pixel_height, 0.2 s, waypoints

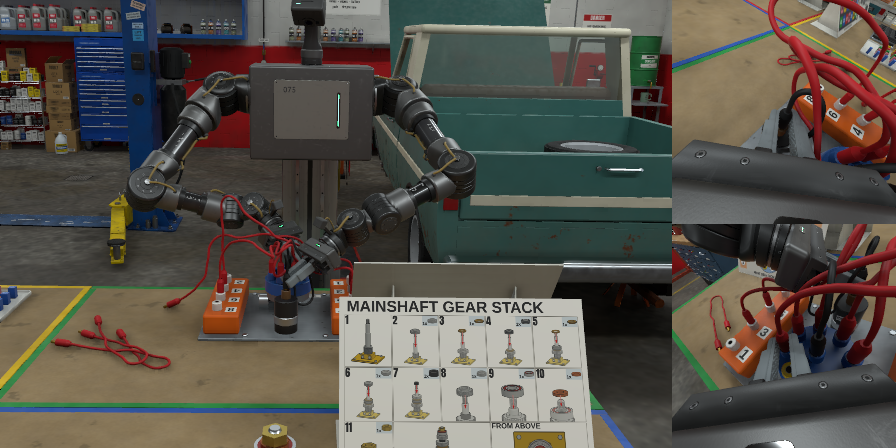R -78 563 1708, 62 50 -60, -69 0 -72, 15. L -100 563 1552, -73 52 -45, -53 -1 85, 15. Base. Camera 697, 1 26 96, 100 -2 0

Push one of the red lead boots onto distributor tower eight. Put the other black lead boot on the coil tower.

R301259133501499501507 L288279134499500500507 B500500500
